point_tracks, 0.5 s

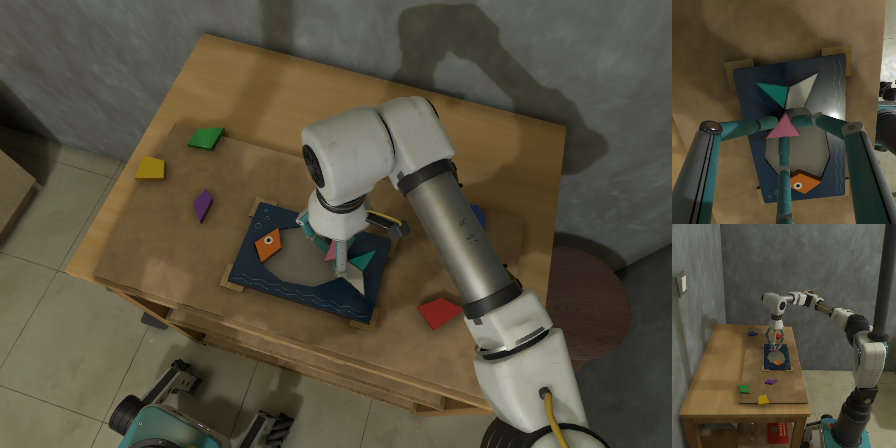R 0 44 726, -3 40 92, -81 52 -25, 21, tips 0 -16 199, 15 9 200, -15 9 199. Base. Camera 734, 3 -40 -92
0: (337.7, 220.1, 0.617)
1: (345.3, 243.6, 0.732)
2: (324.9, 257.1, 0.721)
3: (0.000, -0.016, 0.199)
4: (0.015, 0.009, 0.200)
5: (-0.015, 0.009, 0.199)
base: (0.000, 0.000, 0.000)

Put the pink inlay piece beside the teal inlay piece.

0: (337.3, 222.2, 0.626)
1: (341.8, 247.7, 0.739)
2: (328.9, 256.2, 0.732)
3: (0.000, -0.012, 0.198)
4: (0.010, 0.006, 0.198)
5: (-0.010, 0.006, 0.198)
